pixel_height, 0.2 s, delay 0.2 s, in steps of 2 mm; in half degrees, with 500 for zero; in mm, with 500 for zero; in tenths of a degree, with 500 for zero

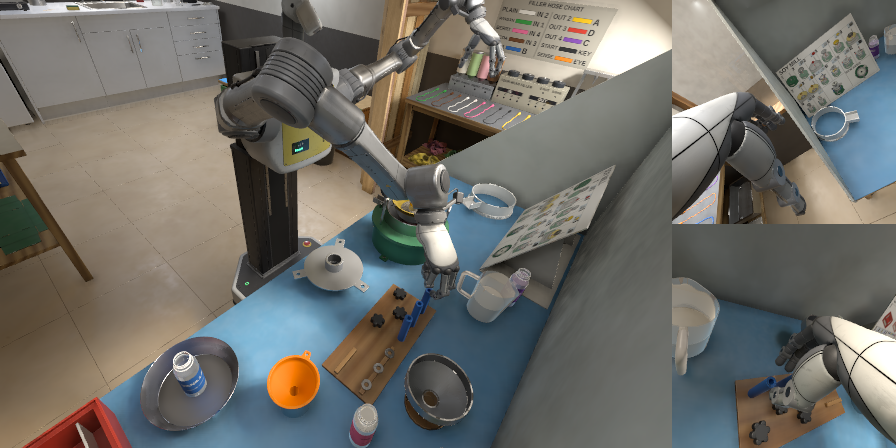R 262 560 468, 0 100 1, 24 1 -97, 32, tips 15 27 134, 25 75 136, 7 75 136, -11 43 71. L 510 267 1191, 0 100 0, -74 0 67, 104, tips 9 10 133, 25 -112 135, 7 -113 135, -11 -113 131. Base. Camera 1464, 4 65 76, 100 -7 0

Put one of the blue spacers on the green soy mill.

R428290436499500499501t501500500i500500500m500500500r500500500 L475068598500500500500 B500500500
